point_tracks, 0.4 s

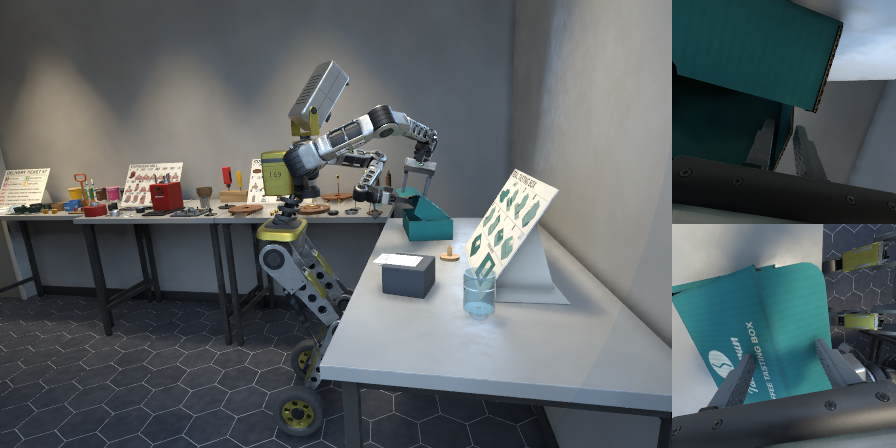R 300 -126 1522, -17 95 24, -98 -18 1, 73. L 306 -96 1655, 99 16 2, 1 -18 98, 24. Base. Camera 418, -6 -97 -23
0: (420.2, 159.3, 1.493)
1: (425.1, 192.5, 1.522)
2: (401.2, 188.1, 1.523)
10: (380.0, 195.5, 1.653)
11: (407.4, 199.3, 1.677)
12: (409.2, 200.7, 1.633)
base: (0.000, 0.000, 0.000)

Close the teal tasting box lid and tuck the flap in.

0: (420.3, 159.5, 1.494)
1: (425.1, 192.7, 1.522)
2: (401.2, 188.3, 1.523)
10: (376.0, 190.7, 1.694)
11: (402.8, 196.3, 1.713)
12: (404.0, 197.5, 1.671)
